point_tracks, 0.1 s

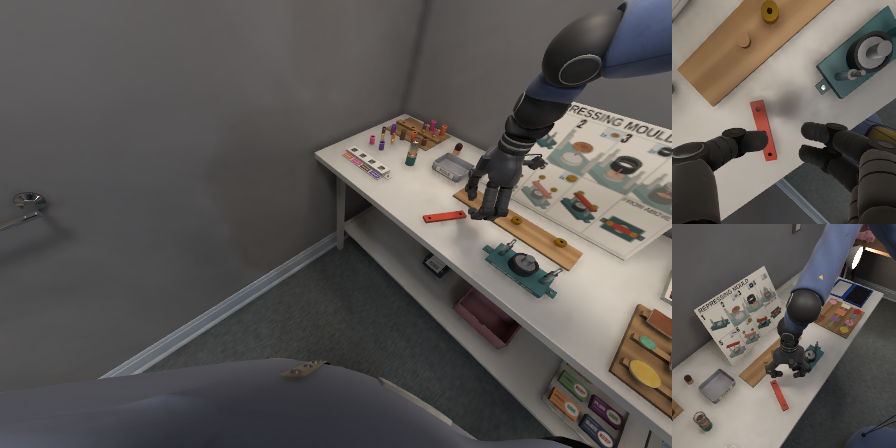R 379 -50 616, 1 63 77, -10 77 -63, 36, tips 0 -30 159, 15 29 160, -15 29 160. Base. Camera 546, 0 -63 -77
0: (496.8, 169.0, 0.523)
1: (470.0, 197.6, 0.634)
2: (475.9, 212.4, 0.598)
3: (0.000, -0.030, 0.159)
4: (0.015, 0.029, 0.160)
5: (-0.015, 0.029, 0.160)
base: (0.000, 0.000, 0.000)

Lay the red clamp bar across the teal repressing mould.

0: (477.0, 165.4, 0.556)
1: (452.8, 193.0, 0.667)
2: (461.2, 206.7, 0.632)
4: (0.015, 0.028, 0.160)
5: (-0.015, 0.028, 0.160)
